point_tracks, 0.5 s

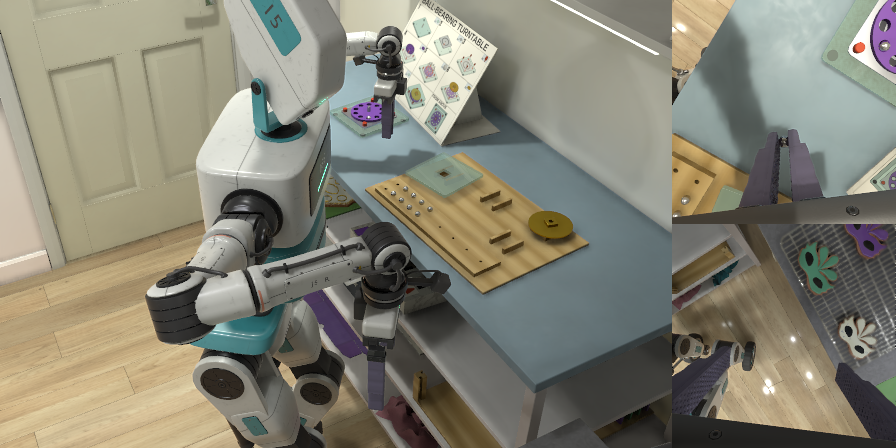R 76 240 1321, 2 79 61, -18 60 -78, 128. L 138 -247 2150, 2 80 60, 30 -58 76, 11. Base. Camera 1194, -2 -79 -61
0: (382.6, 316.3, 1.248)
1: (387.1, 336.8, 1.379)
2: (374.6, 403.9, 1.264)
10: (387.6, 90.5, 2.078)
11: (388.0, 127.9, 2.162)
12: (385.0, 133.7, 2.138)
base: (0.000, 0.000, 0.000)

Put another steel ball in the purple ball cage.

0: (382.6, 316.5, 1.248)
1: (387.1, 337.0, 1.379)
2: (374.7, 404.1, 1.264)
10: (379.6, 69.2, 2.180)
11: (379.4, 106.4, 2.260)
12: (378.3, 110.0, 2.245)
